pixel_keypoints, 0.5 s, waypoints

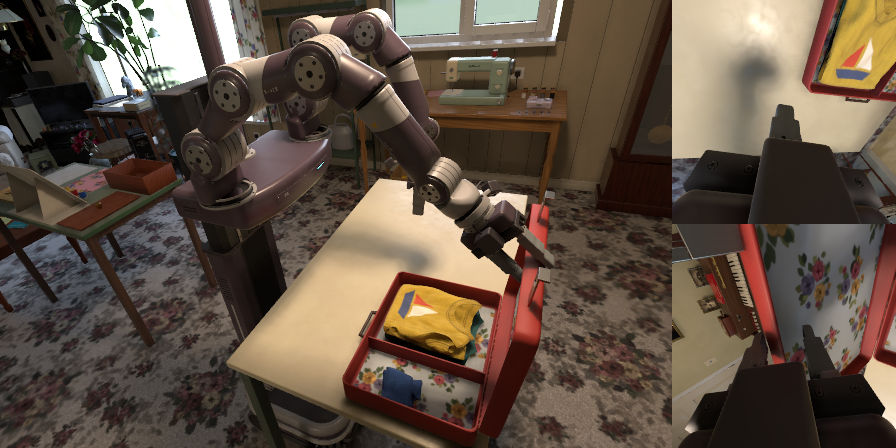R 343 74 649, 75 67 4, -50 53 68, 47. L 233 -39 1052, 1 92 38, -45 35 -82, 0. Base. Camera 770, -11 -83 -54

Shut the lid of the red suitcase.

R641493503706550507676573501 L584416500 B500500500
